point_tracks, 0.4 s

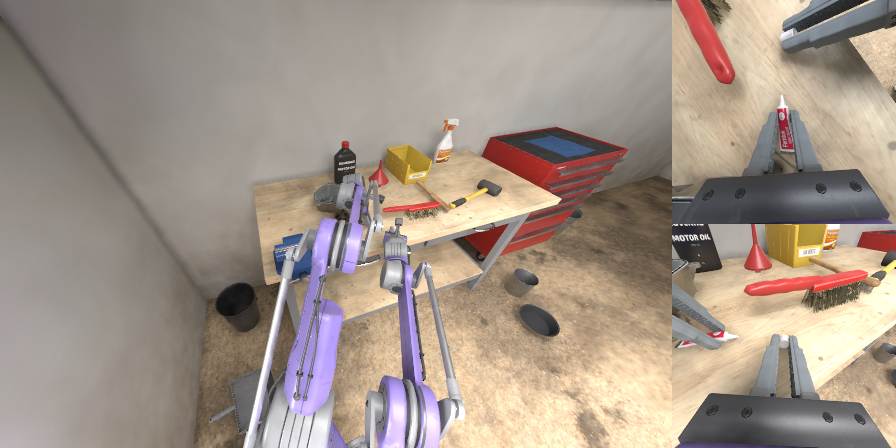R 246 24 945, 22 -29 93, 96 23 -16, 13. L 146 -3 977, 34 60 73, -18 80 -57, 19. Camera 667, 0 -75 -66
0: (393.9, 238.9, 0.834)
1: (389.4, 227.9, 0.948)
2: (397.1, 229.7, 0.943)
10: (361.5, 204.2, 0.890)
11: (368.0, 225.9, 0.966)
12: (368.9, 218.8, 0.989)

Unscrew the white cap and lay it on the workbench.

0: (393.3, 240.3, 0.841)
1: (390.6, 229.5, 0.954)
2: (395.3, 230.6, 0.951)
10: (361.7, 204.7, 0.893)
11: (368.2, 226.2, 0.969)
12: (369.0, 219.5, 0.990)
